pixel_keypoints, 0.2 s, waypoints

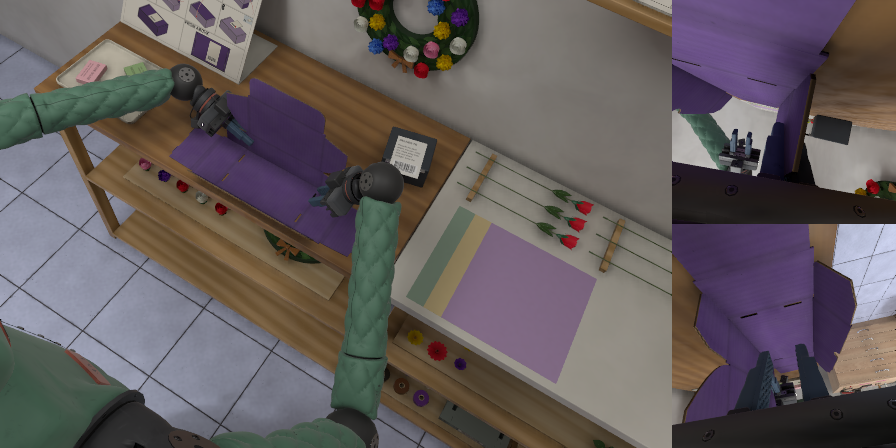R -39 -63 1303, -62 8 78, -51 71 -48, 26. L -215 -212 1432, 75 64 16, 51 -71 49, 3. Base. Camera 1987, 10 -51 -85

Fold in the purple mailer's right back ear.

R540455520505449512497467515 L376324501415369500412375502 B499500499
